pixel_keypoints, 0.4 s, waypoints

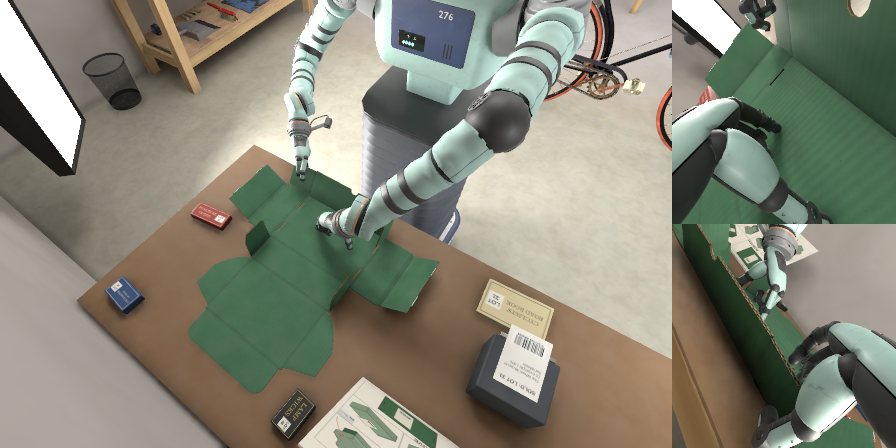R -85 -126 967, 3 86 51, -4 51 -86, 32, tips 13 9 91, 13 70 92, 5 37 62. L -8 31 885, 4 55 83, 80 48 -35, 62, tips 12 13 102, 13 -88 104, 5 -37 62. Base. Camera 761, -5 -56 -83

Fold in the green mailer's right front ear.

R458366481463425487462438478t500500500i500500500m500500500 L494480514508531515487511509t501491502i501515503m500500500
